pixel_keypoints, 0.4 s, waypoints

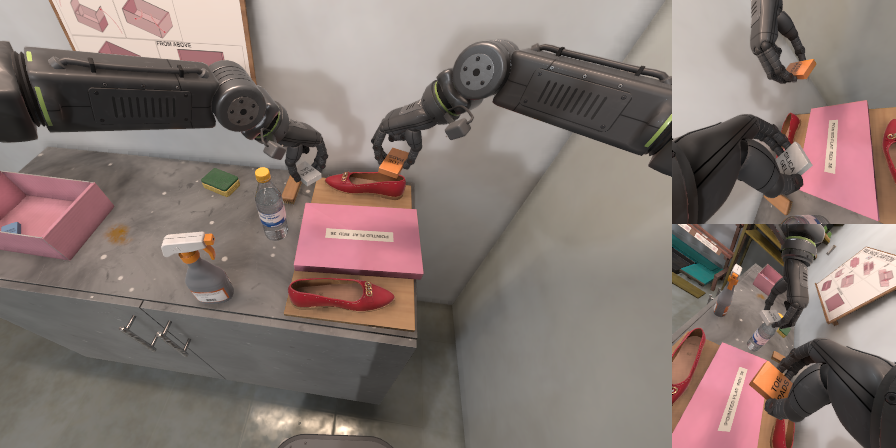R 105 -117 561, 0 62 78, -90 -34 27, 31, tips 13 16 104, 20 60 106, 5 59 105, -9 36 47, -18 35 43. L -53 -99 579, 0 63 78, -77 50 -40, 30, tips 13 -17 104, 20 -59 105, 6 -59 105, -9 -36 47, -18 -35 43. Base. Head 2 51. Camera 1467, 0 -62 -78

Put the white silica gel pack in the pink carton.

R568310500566407503547399496t501512498i499494499m500494499r500500500l500500500 L463324484461419493477408480t501486497i499506499m500506498r500500500l501501501 B500500500 E500500
